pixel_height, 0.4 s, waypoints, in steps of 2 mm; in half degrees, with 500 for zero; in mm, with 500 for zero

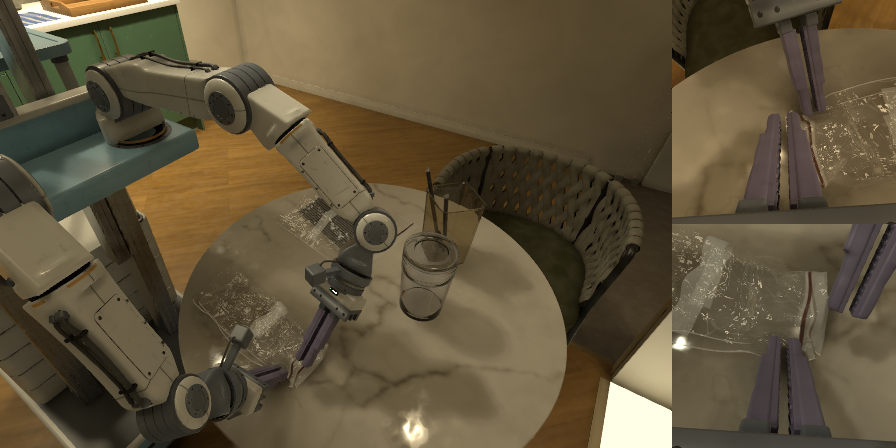R -103 645 366, 37 72 59, 85 0 -53, 6. L -51 594 368, -46 77 -44, -70 0 72, 6. Camera 1411, 0 64 77, 100 0 0

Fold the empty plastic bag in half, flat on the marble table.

R277373382500500500502 L305337412502500498502
